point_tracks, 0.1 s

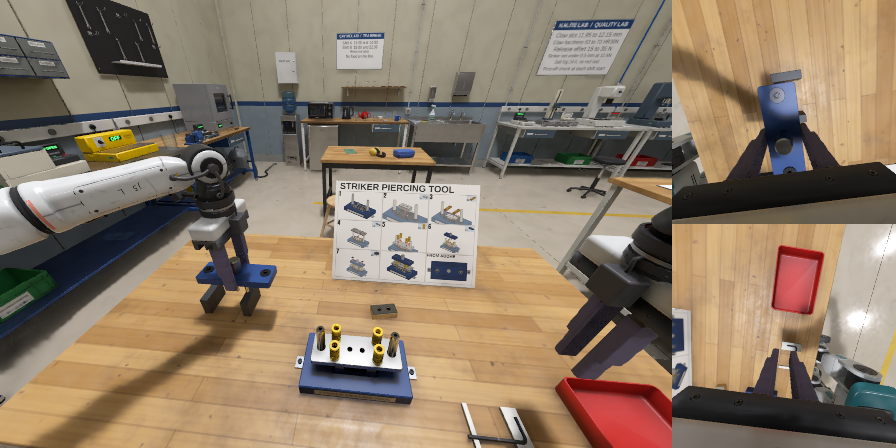R 338 188 313, 0 86 51, -9 51 -86, 20. L -229 118 522, 0 86 51, 9 -51 86, 58. Base. Camera 500, 0 -86 -51
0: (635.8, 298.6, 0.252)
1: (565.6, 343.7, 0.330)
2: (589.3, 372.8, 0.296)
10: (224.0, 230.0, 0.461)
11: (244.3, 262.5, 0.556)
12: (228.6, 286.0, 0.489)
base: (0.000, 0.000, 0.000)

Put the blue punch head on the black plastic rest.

0: (637.4, 299.7, 0.251)
1: (566.6, 344.6, 0.329)
2: (590.5, 373.9, 0.295)
10: (213.0, 232.0, 0.484)
11: (233.3, 263.9, 0.575)
12: (218.9, 283.5, 0.517)
